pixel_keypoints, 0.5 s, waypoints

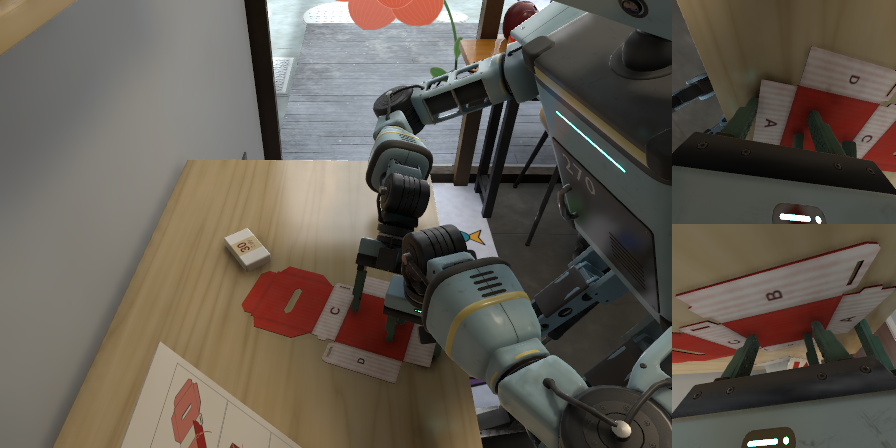R 76 153 869, -22 98 2, 94 21 -27, 74. L 131 195 823, -3 75 66, -94 -24 23, 69. Base. Camera 703, -1 -76 -65

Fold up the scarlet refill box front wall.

R555535506518625507566643509 L582593485547650489596673492 B500500500
